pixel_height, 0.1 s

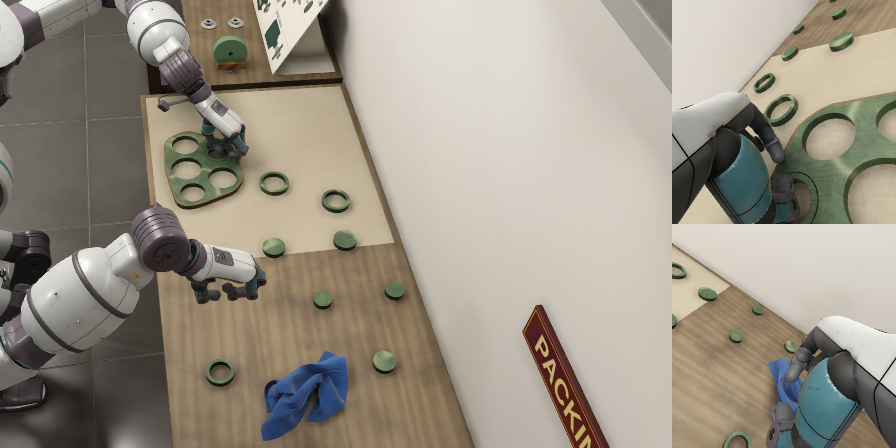R -77 1218 867, 0 100 0, 97 0 24, 16, tips 24 32 133, 26 84 135, 8 54 93. L -135 1433 1479, 11 99 -2, -92 10 39, 7, tips 25 -37 133, 27 -75 135, 9 -54 82. Base. Camera 1456, 8 75 66, 99 -10 0

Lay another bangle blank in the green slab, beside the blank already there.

R228298238500500500501t500500500i500500500m500500500 L226157035501502501508t500504500i499493500m500500508 B500500500
